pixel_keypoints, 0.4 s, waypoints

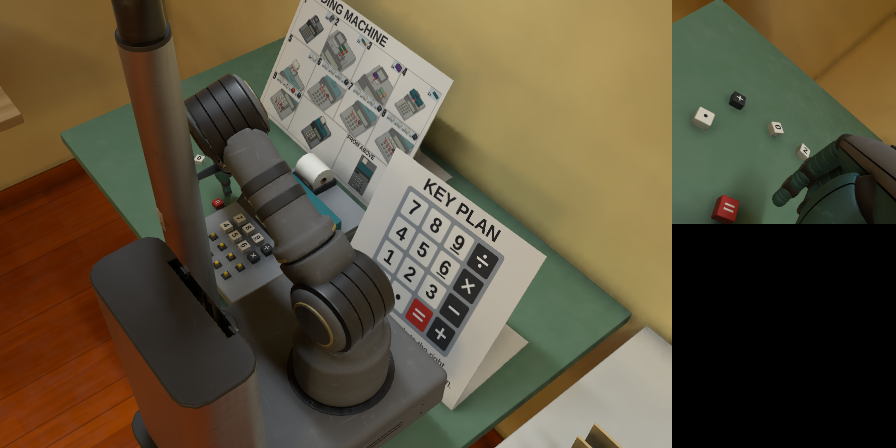R -210 -73 1449, -1 67 74, -29 -71 64, 16, tips 13 19 104, 13 59 106, 5 37 62. Base. Camera 1101, 1 -66 -75

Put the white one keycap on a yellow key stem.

R411325547413403546419388543t499500501i500500500m500500499 B500500500
